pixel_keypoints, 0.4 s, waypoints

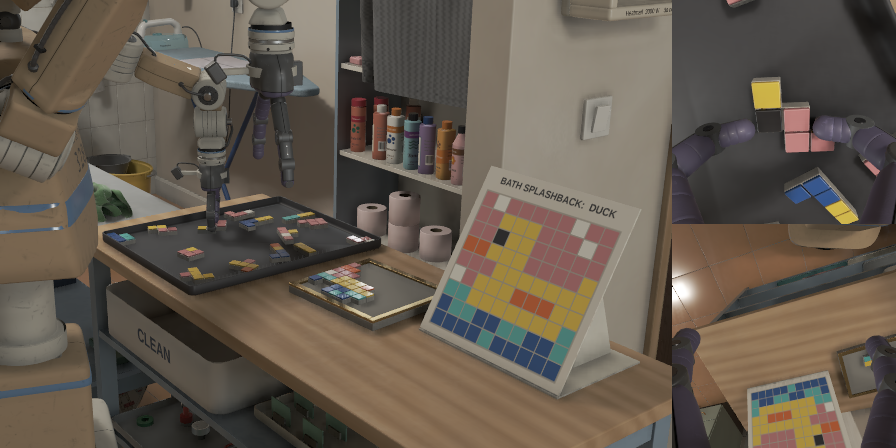R -85 -82 1290, -1 95 31, -32 -30 90, 126, tips 0 -74 146, 0 74 147. L -266 9 2106, -1 95 31, -3 -31 95, 41, tips 0 29 130, 0 -28 131. Base. Camera 688, 1 -95 -32

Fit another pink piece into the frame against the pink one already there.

R435273500451427500422387500i500500500 L375425500378501495377509505t500494498i500511497 B500500500
